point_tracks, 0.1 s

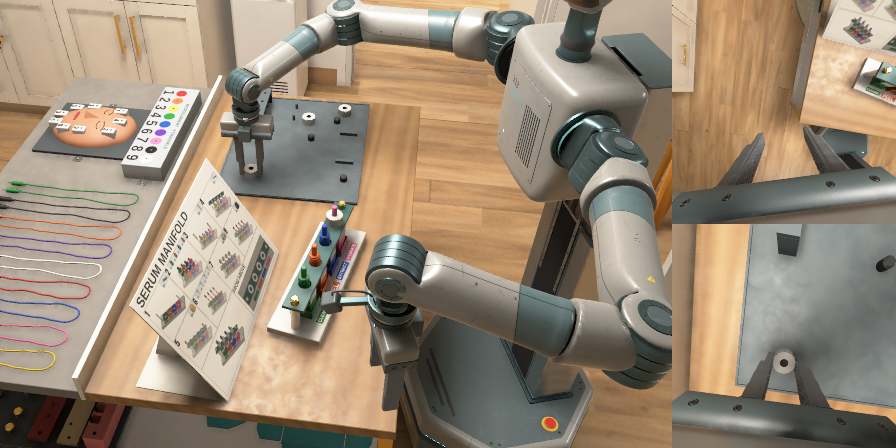R -227 -146 1812, -2 73 69, 100 8 -6, 37. L 75 244 1056, -1 72 69, -19 -68 71, 71. Base. Camera 1181, 2 -72 -69
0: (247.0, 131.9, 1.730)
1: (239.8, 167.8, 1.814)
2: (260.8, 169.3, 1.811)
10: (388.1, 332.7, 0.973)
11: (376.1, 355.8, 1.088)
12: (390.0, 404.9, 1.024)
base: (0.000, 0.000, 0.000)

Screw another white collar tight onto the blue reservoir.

0: (254.7, 133.0, 1.681)
1: (248.8, 170.8, 1.763)
2: (266.8, 170.5, 1.765)
10: (388.3, 332.7, 0.973)
11: (376.2, 355.8, 1.088)
12: (390.1, 404.9, 1.023)
